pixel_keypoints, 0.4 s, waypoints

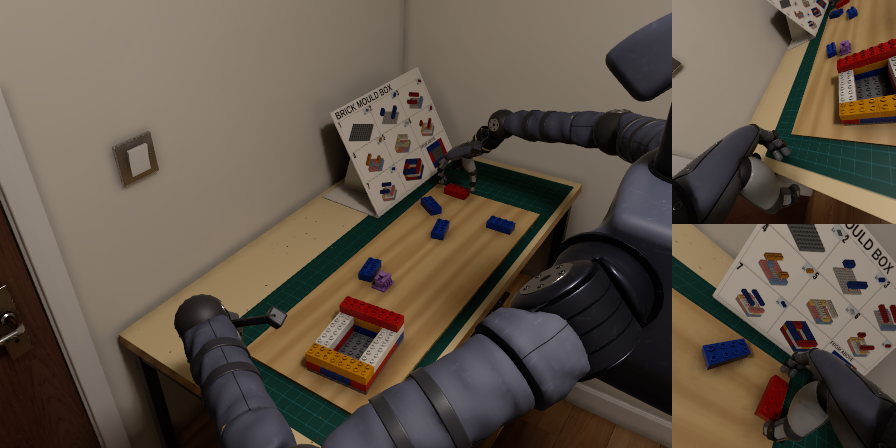R 332 -112 1622, 4 83 55, -78 -31 54, 72, tips 15 3 124, 23 90 125, 6 90 125, -10 40 66, -21 39 59. L -176 238 1012, 4 83 55, 12 54 -83, 42, tips 15 -18 124, 23 -75 125, 7 -75 125, -10 -40 66, -21 -39 60. Camera 852, -4 -84 -55

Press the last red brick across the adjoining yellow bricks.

R622385504631450507606438502t500506500i500492500m500492500r500500500l500500500 L387627500397728498398684502t500500500i500500500m500499499r500500499l500500499
